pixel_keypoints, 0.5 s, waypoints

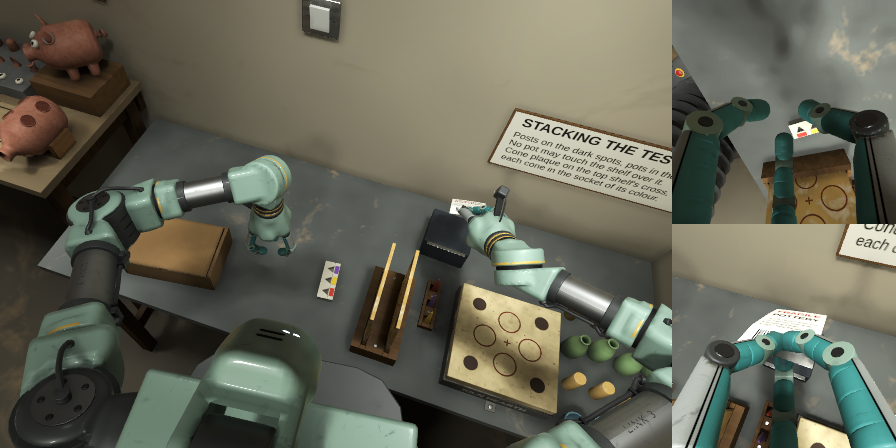R 297 -22 950, -4 -40 92, 84 48 25, 0, tips 0 -8 146, 6 2 146, -7 4 147. L -142 49 993, -6 54 84, 5 -84 55, 29, tips 0 23 147, 20 -11 147, -19 -11 146. Base. Camera 1034, 6 -54 -84

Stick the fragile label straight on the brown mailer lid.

R655517497t500508496i490496494m511493493 L433486500438515502435547498t500500500i500500500m500500500 B500500500
